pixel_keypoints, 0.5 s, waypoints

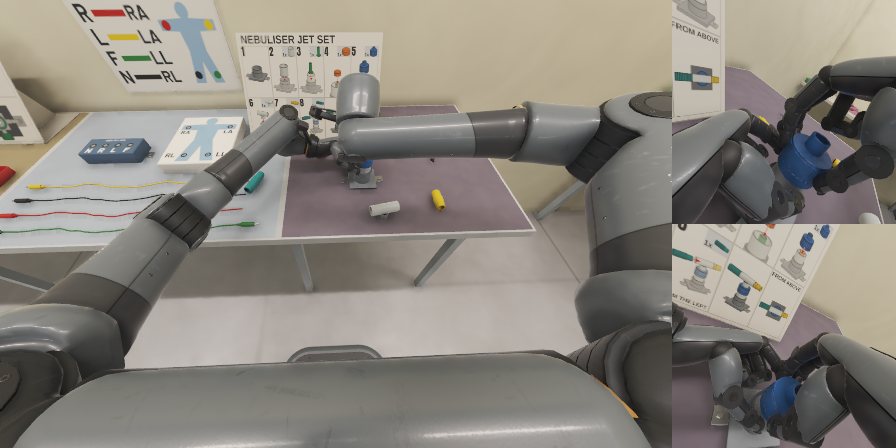R 70 -184 599, 1 56 83, 43 -75 50, 39, tips 14 21 123, 26 74 124, 6 79 124, -13 42 57. L 73 -168 634, 72 69 -2, -63 64 -44, 22, tips 17 -19 123, 26 -71 125, 6 -45 63, -14 -43 56. Base. Camera 482, 0 -57 -82

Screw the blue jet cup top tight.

R529329501519400511530391486t509536487i499482496m500480495r500500499 L493368502521414509527407499t502473492i498528490m500500500r500500500 B500500500
